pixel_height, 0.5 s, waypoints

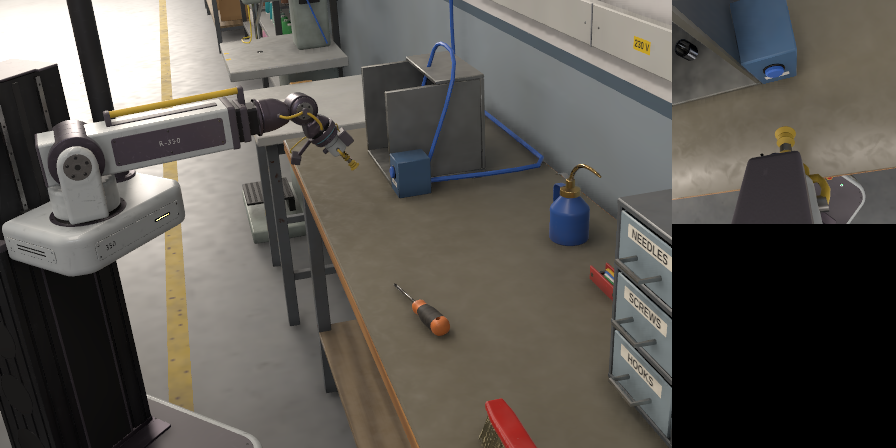R -20 711 1842, 57 81 11, 19 0 -98, 40. Camera 795, -4 42 91, 100 9 0

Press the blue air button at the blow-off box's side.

R353165086500501501500
